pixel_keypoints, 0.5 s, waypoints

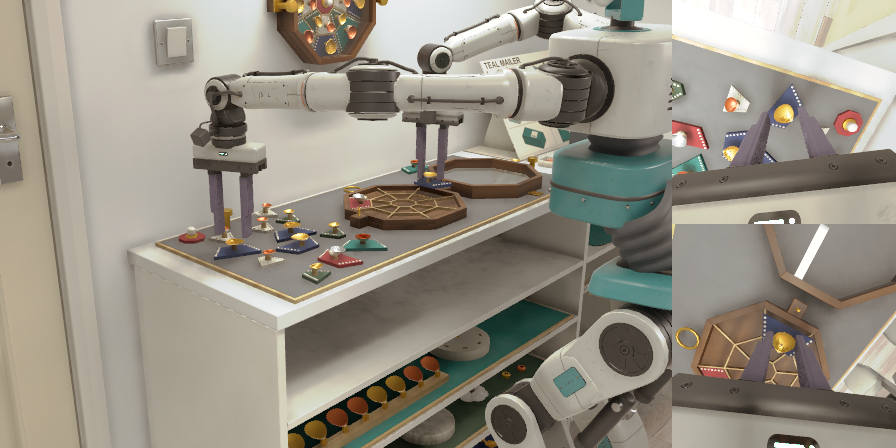R 217 -116 1808, 0 95 32, 91 13 -39, 34. L -195 9 1502, 1 95 32, -94 -10 31, 45. Base. Camera 550, -1 -95 -32

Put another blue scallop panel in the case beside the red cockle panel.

R595352502584427501603430503 B500500500
